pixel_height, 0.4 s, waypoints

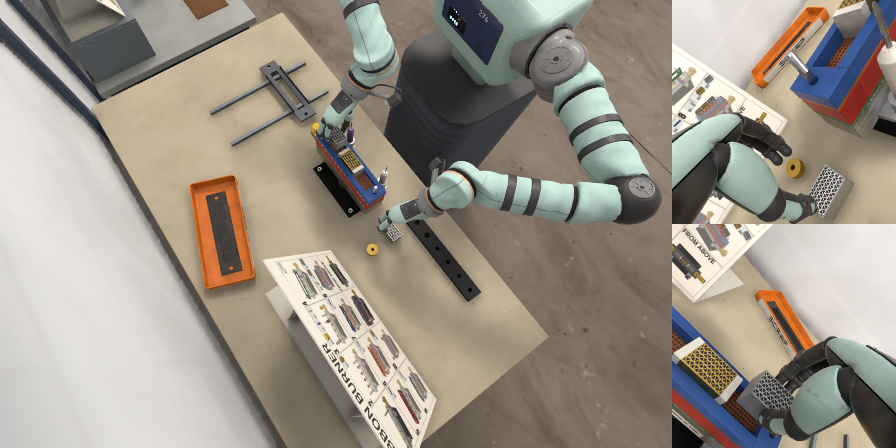R 19 772 476, 0 100 0, -82 0 -57, 24, tips 13 21 104, 17 57 105, 4 58 105. L 160 851 287, 0 100 0, 95 0 32, 44, tips 13 -11 105, 18 -67 105, 3 -68 105. Base. Camera 940, 2 95 32, 100 -2 0

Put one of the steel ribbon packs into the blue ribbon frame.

R336133166500500500486t501517495i500488497m500493498 L393227057499468500501t500500500i500500499m500500500 B500500500
